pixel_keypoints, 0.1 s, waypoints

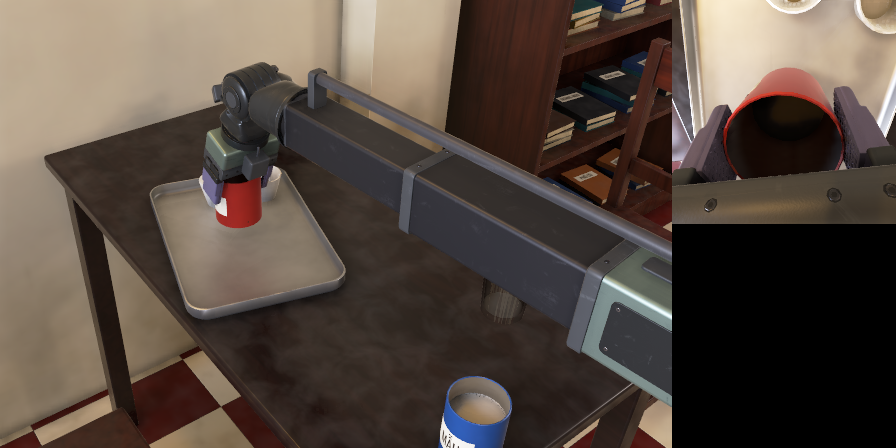R -153 -64 1158, -22 63 75, 79 -33 51, 72. Camera 1482, 3 -81 -58

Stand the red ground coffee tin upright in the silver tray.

R410369510378463512422439506
